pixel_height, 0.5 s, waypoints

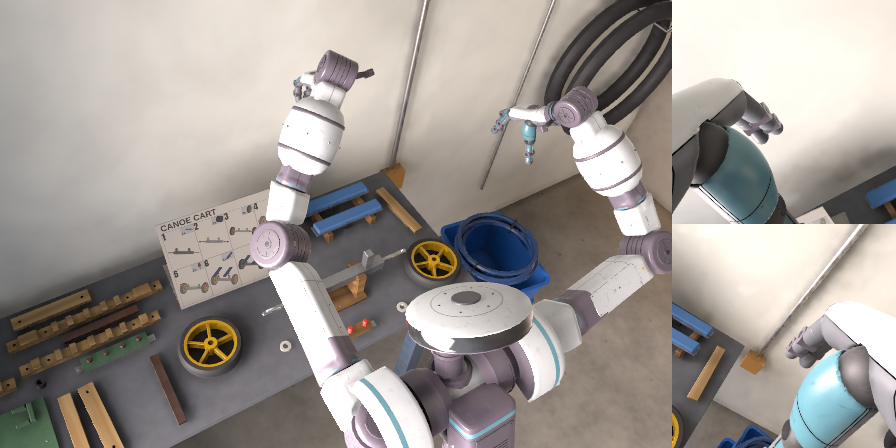R 614 1210 1321, -1 100 1, -51 -2 86, 119, tips 21 -14 152, 30 130 154, 6 130 155. L 32 1139 1329, 0 100 0, 51 0 -86, 119, tips 22 14 152, 30 -130 154, 6 -130 154. Base. Camera 1758, 6 77 63, 100 -8 0

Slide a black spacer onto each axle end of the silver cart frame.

R464169423497498511500 L315110618 B500500500
